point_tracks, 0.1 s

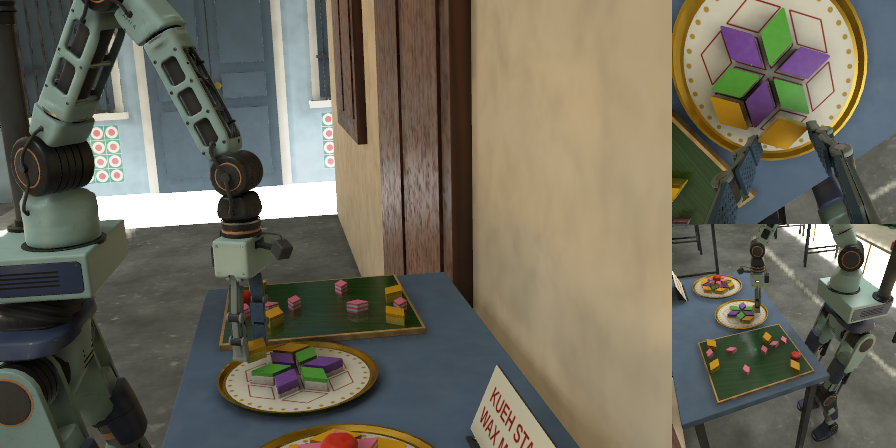R -141 193 1190, 5 97 23, -31 24 -92, 61. Base. Camera 524, -5 -97 -24
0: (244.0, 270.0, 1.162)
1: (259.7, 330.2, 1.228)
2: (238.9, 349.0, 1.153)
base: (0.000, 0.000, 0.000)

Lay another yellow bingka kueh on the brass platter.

0: (244.5, 275.9, 1.165)
1: (260.1, 335.7, 1.230)
2: (239.5, 354.7, 1.156)
